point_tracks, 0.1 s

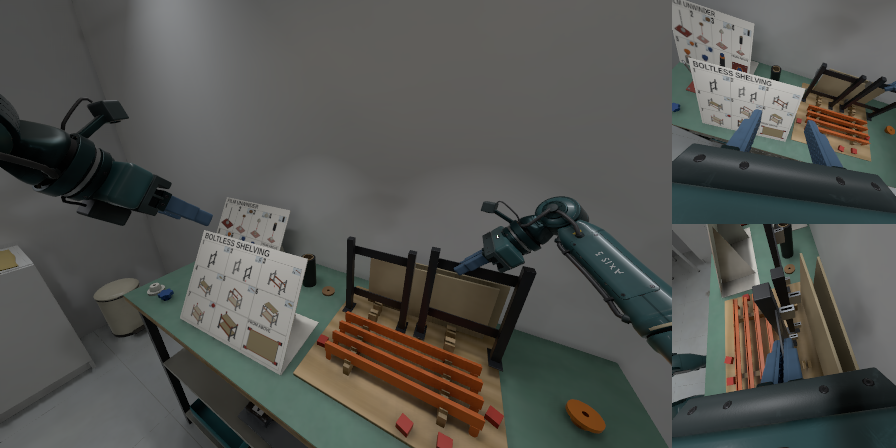R 301 106 539, -58 58 58, 48 -33 81, 3. L -241 -16 365, 31 33 89, 91 16 -38, 60. Base. Head 12 23. Camera 579, 0 -92 -38
0: (511.4, 240.7, 0.470)
1: (459.8, 269.6, 0.530)
2: (460.1, 264.9, 0.548)
10: (93.0, 175.5, 0.258)
11: (204.1, 217.2, 0.350)
12: (171.5, 210.1, 0.380)
base: (0.000, 0.000, 0.000)
head: (0.212, 0.394)

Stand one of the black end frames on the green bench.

0: (522.7, 214.4, 0.442)
1: (466.6, 247.0, 0.506)
2: (467.0, 243.4, 0.522)
10: (91.2, 175.6, 0.257)
11: (203.2, 217.3, 0.349)
12: (170.6, 210.1, 0.379)
